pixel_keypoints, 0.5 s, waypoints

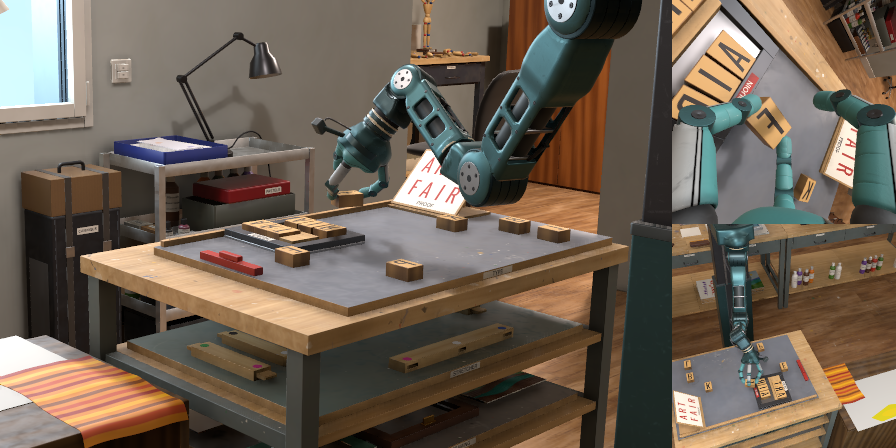R 18 -74 2073, -30 56 77, 65 -47 60, 59, tips 0 -36 153, 37 21 152, -31 18 152. Base. Camera 1347, 3 -98 -22

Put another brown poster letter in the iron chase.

R483390520445461513461436513t500508498i500500500m510493497 B500500500
